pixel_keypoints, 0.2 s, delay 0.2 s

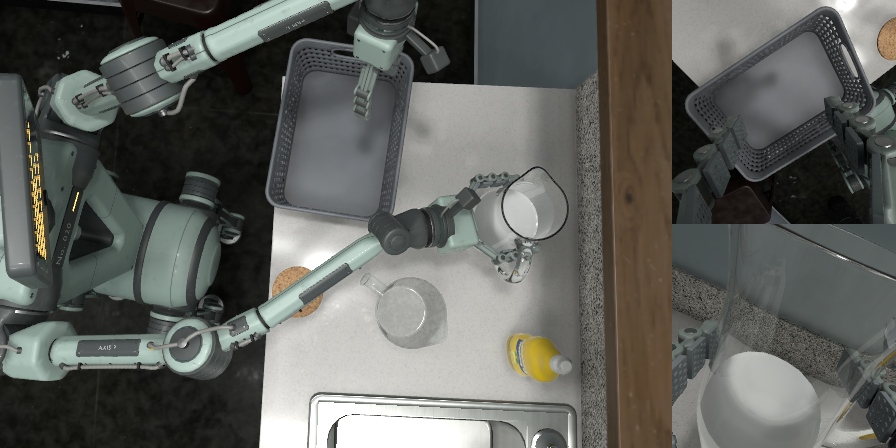R 314 -17 894, 95 -12 28, 20 95 -25, 108. L 61 -205 812, -1 30 95, -47 84 -27, 76. Camera 1066, 0 -14 -99

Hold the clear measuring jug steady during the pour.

R619547409681480411699593410 L563255562542349553561322540
